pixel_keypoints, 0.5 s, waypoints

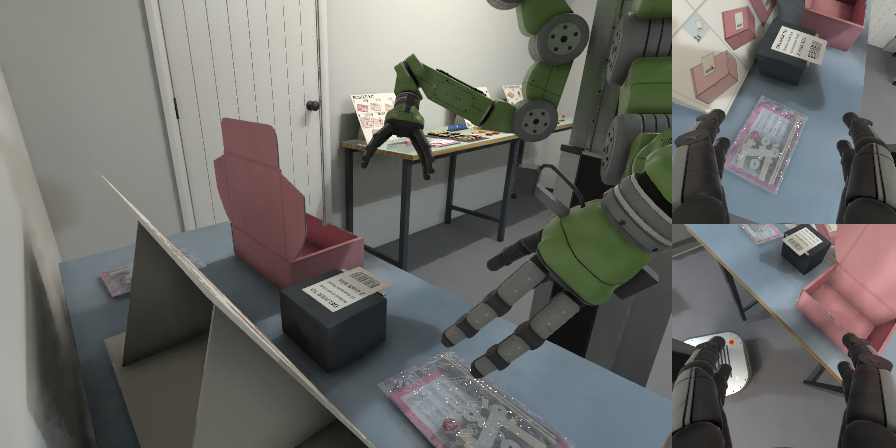R 139 -134 869, -19 94 -28, -98 -19 4, 126, tips 18 -74 147, 18 74 147, -18 74 147, -18 -74 147. L 164 88 402, -46 59 67, 57 -38 73, 126, tips 18 74 147, 18 -74 147, -18 -74 147, -18 74 147. Base. Camera 1169, -2 -93 -36

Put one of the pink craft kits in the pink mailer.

R567344499591420499528403499 L768673381702670417607755503 B500500500
